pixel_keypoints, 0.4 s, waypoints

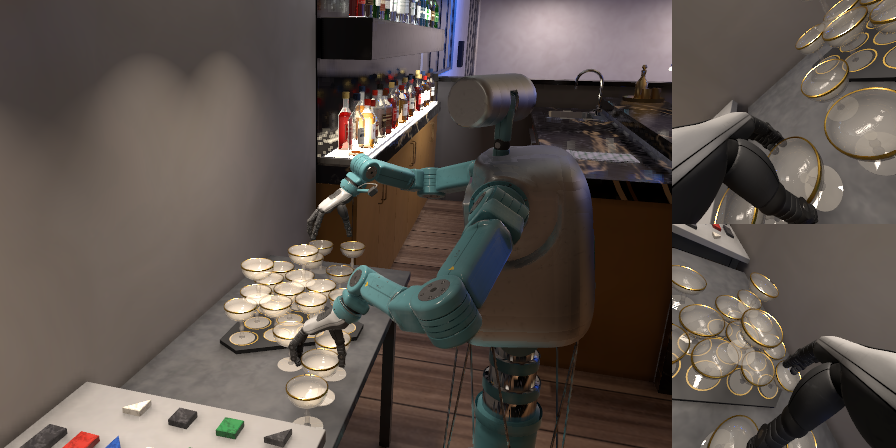R -15 30 1698, -1 95 31, -97 6 -22, 96, tips 15 -9 124, 21 102 125, 4 103 126. L -35 303 1270, -1 95 31, 99 5 -14, 81, tips 15 1 125, 21 -95 126, 4 -94 125. Base. Camera 783, 1 -95 -31

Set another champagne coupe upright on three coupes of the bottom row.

R503492531t500500500i500500501m500500500 L476532500495610500458604502t500488501i500509501m500504500 B500500500
